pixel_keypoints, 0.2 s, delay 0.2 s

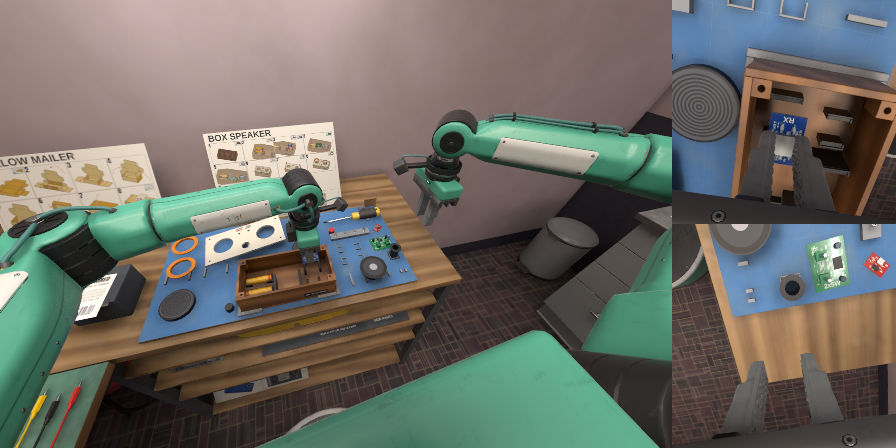R 222 -21 589, -1 71 70, -24 -68 69, 27. L -71 82 622, -1 72 69, 24 68 -70, 15. Base. Camera 577, 0 -72 -70

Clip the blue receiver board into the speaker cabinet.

R602425500 L469506529473556534472547518 B500500500
